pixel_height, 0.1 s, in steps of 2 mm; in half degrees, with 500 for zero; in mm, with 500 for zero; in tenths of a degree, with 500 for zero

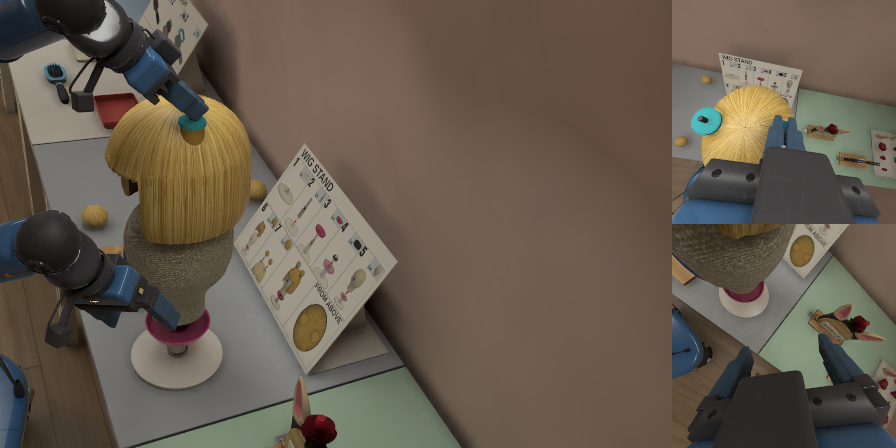R -174 777 740, 42 85 32, 90 -35 -26, 94. L -127 494 886, 63 71 33, 46 1 -89, 7. Base. Camera 1826, 9 60 79, 99 -15 0

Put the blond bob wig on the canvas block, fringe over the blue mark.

R140316525 L192132645501499501493 B500500500
